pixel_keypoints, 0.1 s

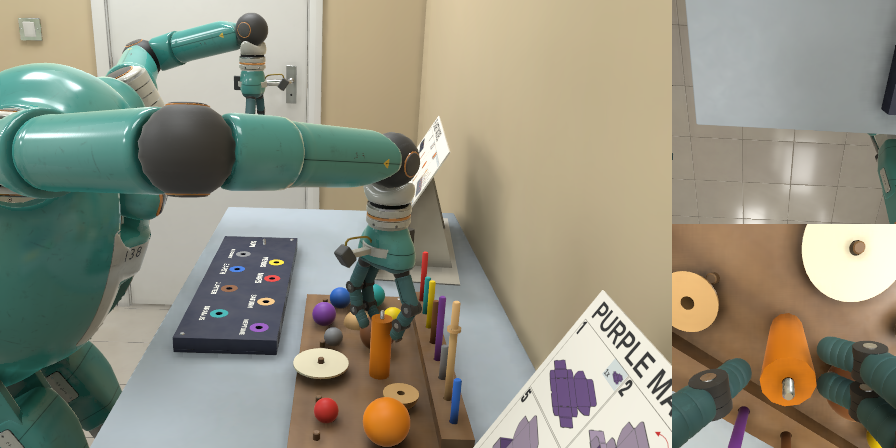R 66 139 914, -2 95 32, -63 -26 73, 38, tips 0 -28 145, 12 27 146, -12 27 146. L -193 -211 1516, -3 95 32, -1 32 -95, 126, tips 0 75 145, 12 -74 147, -12 -74 147. Base. Camera 508, 3 -95 -32

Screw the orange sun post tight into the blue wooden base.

R549527500561658498531633502t500500500i500500500m500500500 L416287500 B500500500
